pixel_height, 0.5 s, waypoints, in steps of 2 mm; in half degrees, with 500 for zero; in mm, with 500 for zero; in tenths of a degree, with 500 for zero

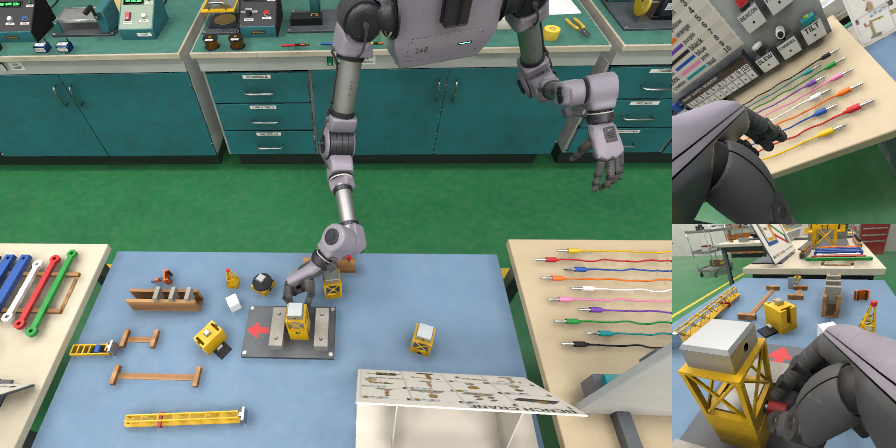R -139 1017 509, -4 79 -62, -100 0 7, 8, tips 14 35 124, 21 57 126, 5 58 125, -12 43 56, -28 40 51. L 660 833 815, 0 100 0, -24 0 97, 96, tips 15 12 123, 26 -105 124, 5 -106 125, -16 -106 122, -40 -102 103. Base. Camera 1802, -3 79 62, 100 4 0

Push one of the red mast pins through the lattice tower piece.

R299308392500500500502t500499500i500501500m500501500r500500500l500499501 L585171484t500500500m500500500 B500500500
